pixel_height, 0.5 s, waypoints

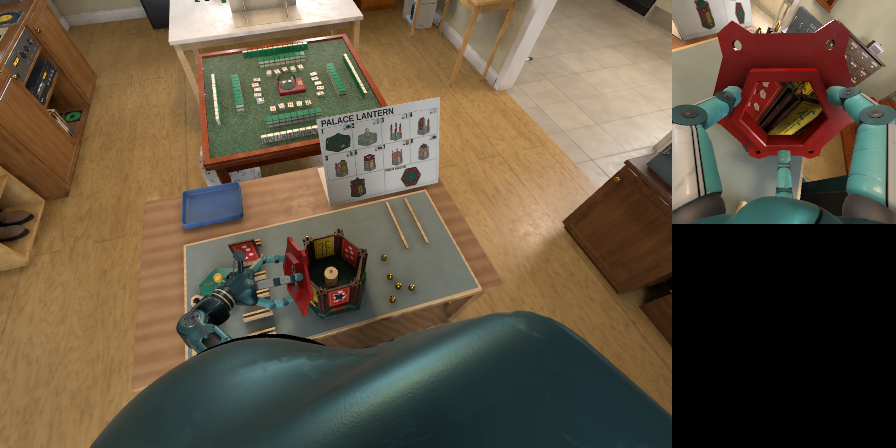R -120 749 318, 89 29 35, 38 -4 -92, 105, tips 0 -62 153, 53 31 153, -51 30 153. Base. Head -37 57. Camera 893, 0 84 54, 100 0 0

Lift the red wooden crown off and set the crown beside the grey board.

R278279154500500500486t500516500i476482498m522485498 B500500499 E501500
